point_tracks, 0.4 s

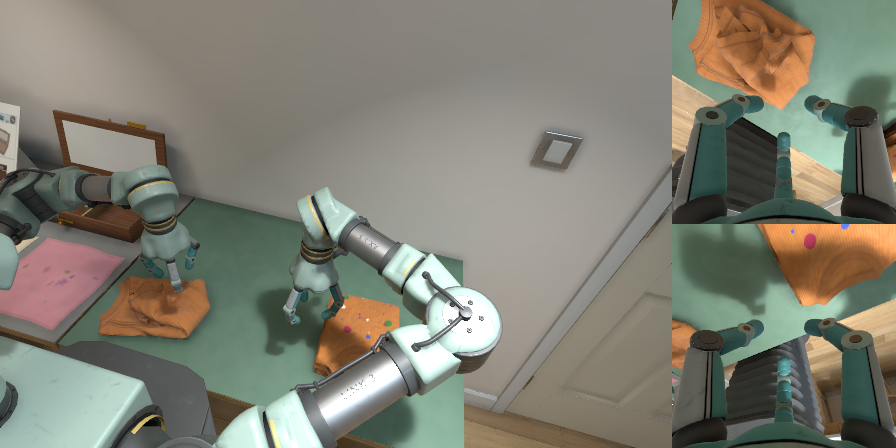R -56 174 790, -14 80 59, 32 60 -74, 54, tips 0 -35 147, 30 17 147, -30 17 147. L -352 110 849, -10 72 69, 57 -52 63, 54, tips 0 35 147, 30 -18 147, -30 -18 147. Base. Camera 819, 10 -77 -63
0: (313.9, 264.9, 0.720)
1: (303.2, 294.7, 0.818)
2: (312.7, 322.2, 0.763)
3: (0.000, -0.035, 0.147)
4: (0.030, 0.017, 0.147)
5: (-0.030, 0.017, 0.147)
10: (163.3, 234.6, 0.767)
11: (188.1, 263.1, 0.872)
12: (160.1, 283.4, 0.826)
13: (0.000, 0.035, 0.147)
14: (0.030, -0.018, 0.147)
15: (-0.030, -0.018, 0.147)
base: (0.000, 0.000, 0.000)

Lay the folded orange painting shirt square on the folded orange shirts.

0: (288.4, 247.8, 0.760)
1: (281.1, 278.7, 0.857)
2: (285.1, 303.4, 0.801)
3: (0.000, -0.034, 0.147)
4: (0.031, 0.017, 0.147)
10: (166.2, 247.6, 0.766)
11: (185.2, 271.1, 0.876)
12: (167.3, 296.4, 0.826)
14: (0.029, -0.017, 0.147)
